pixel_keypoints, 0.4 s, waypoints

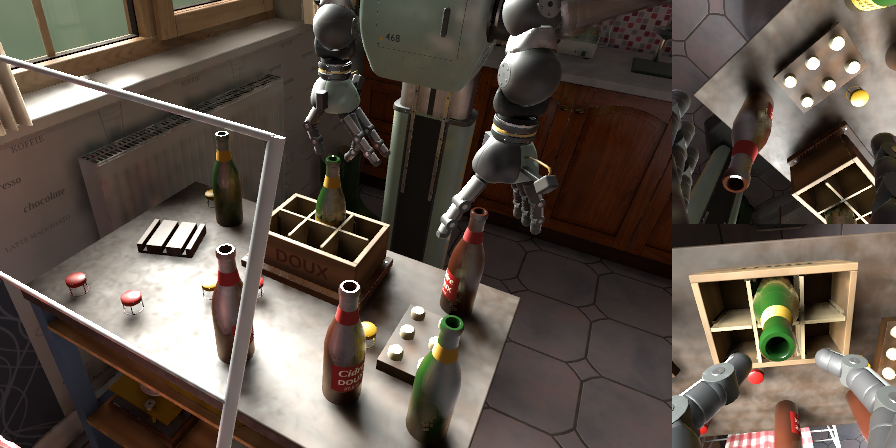R -4 -147 972, -1 84 54, 88 27 -39, 46, tips 0 -33 145, 23 101 131, 0 31 146, -23 101 131. L 238 -2 766, -5 82 57, -96 12 -27, 126, tips 0 76 145, 23 -74 147, 0 -74 147, -23 -74 147. Base. Camera 702, 5 -82 -57

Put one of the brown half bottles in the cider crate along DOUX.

R460327385444422381472434380t500500500i500503497m500500500r500502498 L669395500608506500689489500 B500500500
